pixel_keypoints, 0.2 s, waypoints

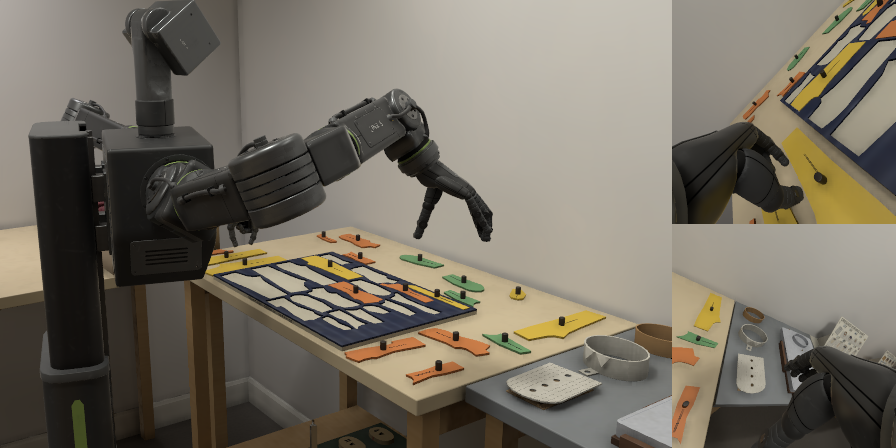R 176 13 1230, 0 97 24, 100 0 1, 81, tips 13 -10 103, 18 89 104, 3 90 105, -11 90 102, -24 88 86. L -230 43 1998, 0 97 25, -88 12 -46, 16, tips 12 -19 105, 13 -59 105, 5 -36 62, -8 -34 55, -18 -33 50. Base. Camera 1432, 0 -97 -24

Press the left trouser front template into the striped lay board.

R616396500t500500500 L391451520387522520397519519t500500500i500501500m500500500r500500499l500500500
